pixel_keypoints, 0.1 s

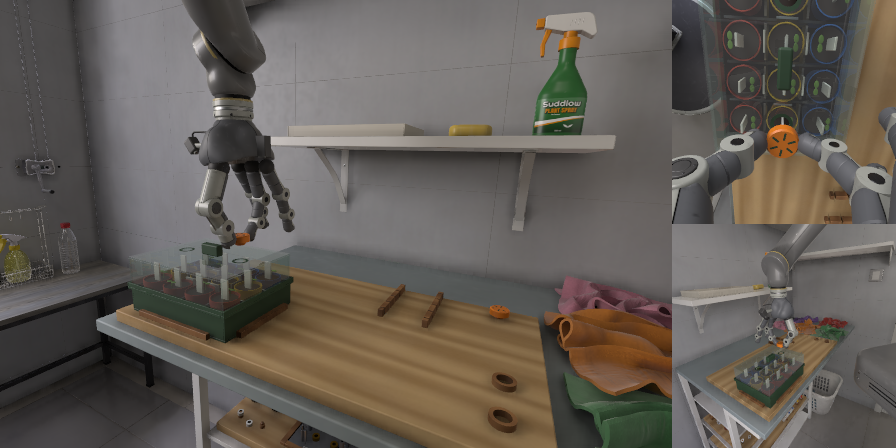R -159 11 558, -1 98 21, 46 -18 87, 26, tips 0 -27 176, 30 95 177, 0 22 178, -30 95 176. Base. Camera 294, 3 -98 -19

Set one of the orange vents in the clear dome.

R400411505397523516410517493t500508498m500488496r500500500 B500500500
